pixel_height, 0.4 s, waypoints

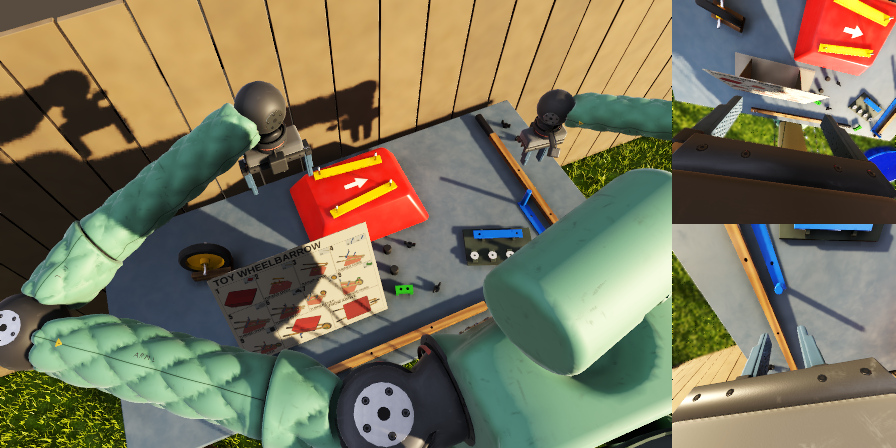R 484 1127 842, 0 100 0, -97 0 -24, 38. L -174 795 571, 0 100 0, 94 0 35, 110. Base. Camera 1303, -7 87 50, 100 8 0

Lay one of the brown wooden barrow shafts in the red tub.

R536174082500487500500 L281177508
